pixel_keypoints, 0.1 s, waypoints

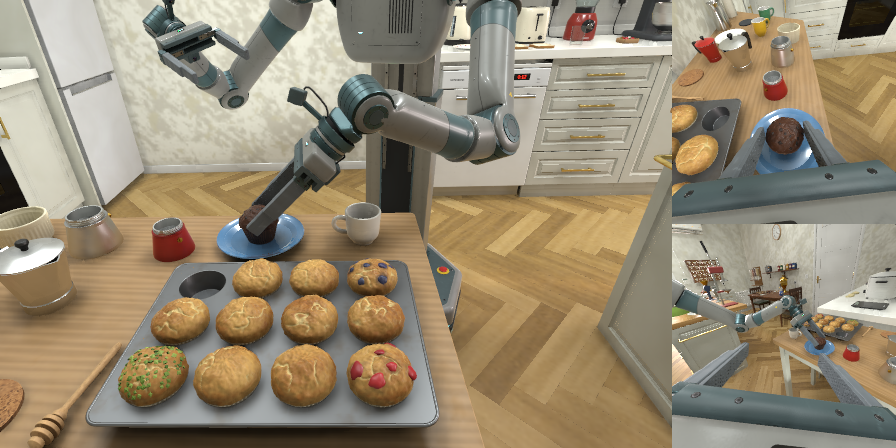R -265 -363 899, 70 57 -43, -71 56 -42, 128. L -134 -16 686, -70 65 31, -8 -50 86, 70. Base. Camera 383, -3 -86 -51

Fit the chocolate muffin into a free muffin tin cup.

R355232500410243500355281500 L469414501425467497421504504 B499500500
